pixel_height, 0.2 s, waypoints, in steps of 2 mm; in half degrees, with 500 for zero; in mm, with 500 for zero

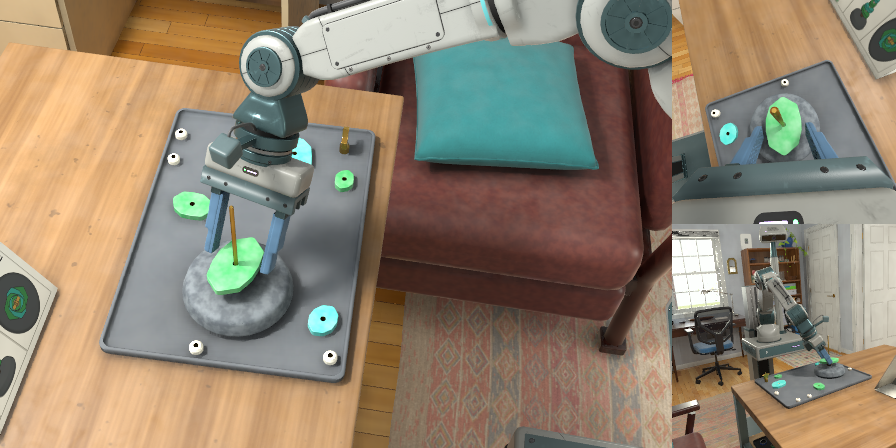R -74 794 576, -19 87 -46, -92 0 39, 60. Camera 1747, 3 79 61, 100 -4 0

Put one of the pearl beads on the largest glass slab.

R250235483501507501500
